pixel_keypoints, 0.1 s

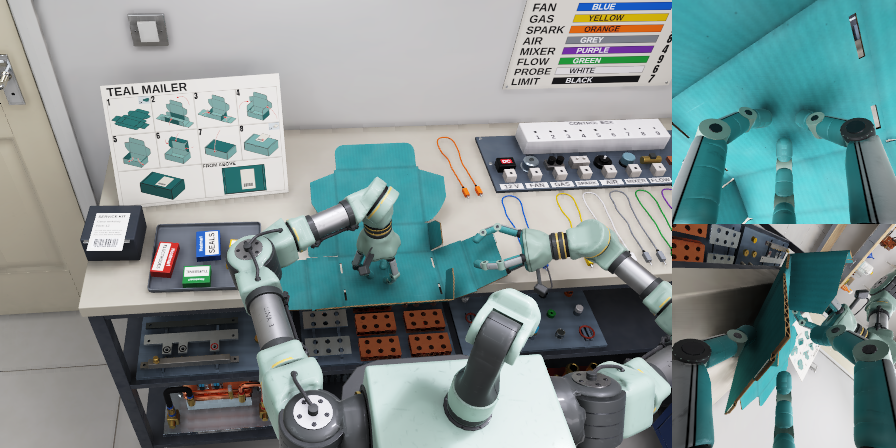R 326 72 1431, -93 15 33, -35 -61 -71, 60, tips 0 -39 147, 33 19 147, -32 19 147. L 101 111 1464, 8 67 74, -99 16 -3, 28, tips 0 22 146, 19 -11 146, -19 -11 146. Base. Camera 1977, 4 -68 -73

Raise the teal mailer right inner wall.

R689510486638544483629517487t500503499i500500500m500500500 L540526507530578507554573506t500509503i500500500m500500500 B500500500
